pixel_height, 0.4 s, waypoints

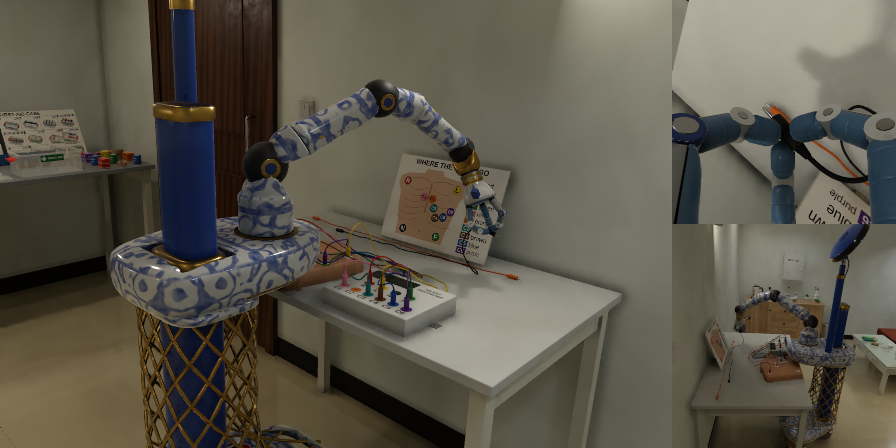R 452 469 1578, 35 87 -34, -61 49 62, 10, tips 0 -11 131, 13 6 132, -12 6 132. Base. Camera 614, 1 28 96, 100 -3 0

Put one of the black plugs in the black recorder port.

R470237144523514521490t500499501i493499496m507499496 B500500500
